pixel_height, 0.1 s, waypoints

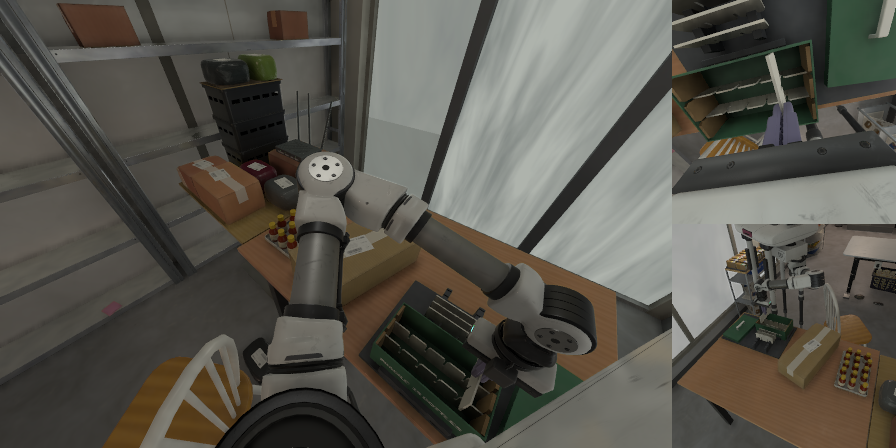R 281 503 136, -1 100 0, 74 0 -67, 2. Base. Head -21 41. Camera 668, 0 66 75, 100 0 0

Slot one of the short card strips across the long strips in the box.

R478375153500501500498 B500500500 E501500
